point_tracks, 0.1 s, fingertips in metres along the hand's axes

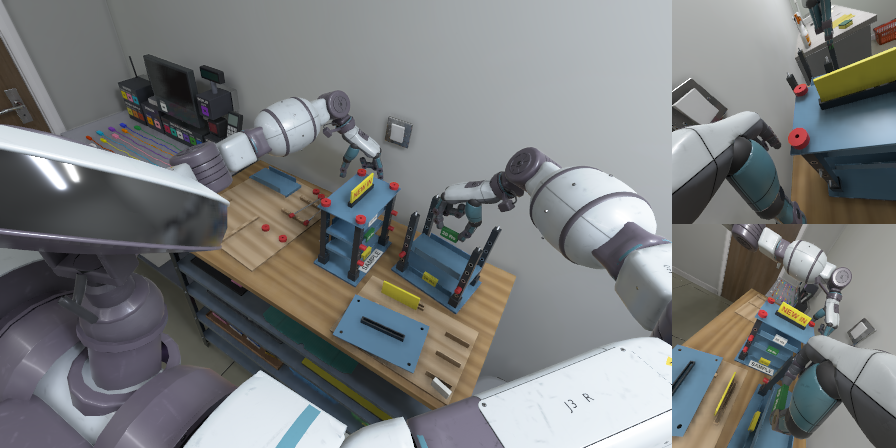R 302 12 933, -5 75 66, -72 -49 50, 27, tips 22 25 153, 23 88 155, 9 56 79. L 88 -164 1203, -6 74 67, -99 -14 6, 73, tips 21 5 153, 21 -122 155, 9 -54 93. Base. Camera 890, 5 -74 -67
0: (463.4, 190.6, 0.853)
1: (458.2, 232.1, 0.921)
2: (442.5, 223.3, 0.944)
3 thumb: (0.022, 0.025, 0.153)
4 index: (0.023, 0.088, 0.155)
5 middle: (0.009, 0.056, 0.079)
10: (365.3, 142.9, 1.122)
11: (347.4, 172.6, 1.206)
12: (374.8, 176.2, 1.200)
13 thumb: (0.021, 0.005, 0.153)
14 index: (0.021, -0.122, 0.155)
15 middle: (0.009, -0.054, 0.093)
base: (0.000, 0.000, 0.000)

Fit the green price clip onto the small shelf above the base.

0: (456.1, 201.2, 0.901)
1: (449.5, 238.4, 0.973)
2: (439.6, 232.5, 0.989)
3 thumb: (0.023, 0.037, 0.151)
4 index: (0.024, 0.076, 0.152)
10: (365.2, 143.7, 1.123)
11: (347.3, 173.3, 1.206)
12: (374.6, 177.0, 1.200)
